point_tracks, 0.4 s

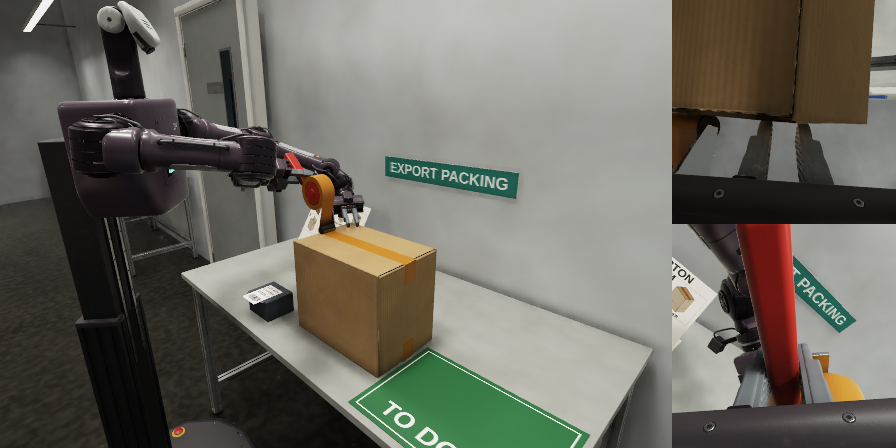R -102 -155 1315, 87 -1 50, 41 -57 -72, 22. L 55 -4 1311, 16 66 -73, 99 -9 14, 20. Base. Camera 725, -3 -95 -32
0: (270.2, 174.3, 1.255)
1: (302.2, 180.3, 1.330)
2: (306.7, 172.1, 1.300)
10: (344.9, 199.4, 1.399)
11: (357.4, 221.3, 1.314)
12: (345.6, 222.3, 1.308)
base: (0.000, 0.000, 0.000)

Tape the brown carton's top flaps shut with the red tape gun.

0: (262.7, 174.2, 1.294)
1: (295.1, 178.1, 1.362)
2: (297.1, 174.2, 1.348)
10: (344.8, 201.1, 1.401)
11: (357.2, 223.5, 1.318)
12: (345.4, 224.5, 1.312)
